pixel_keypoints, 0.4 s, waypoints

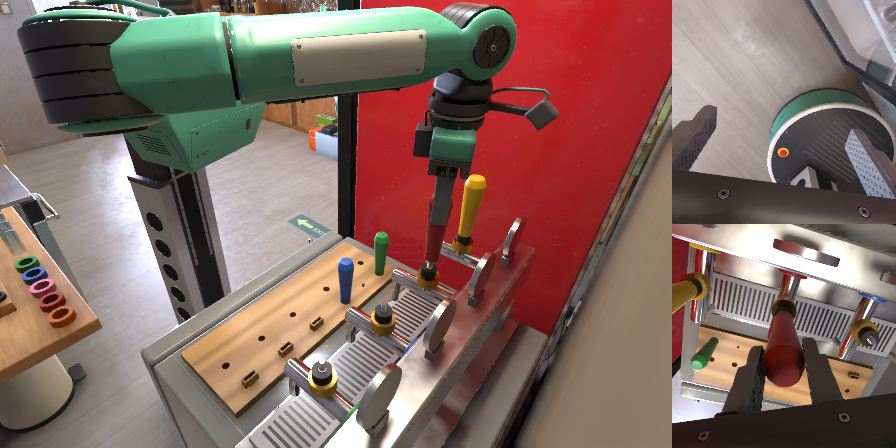R 144 -22 514, 0 83 55, -27 53 -80, 31. L 58 -181 1373, 1 84 54, 2 54 -84, 110. Base. Camera 1431, -1 -84 -55

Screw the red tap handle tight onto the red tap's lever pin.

R617358513602472503600494518 L515379500 B500500500
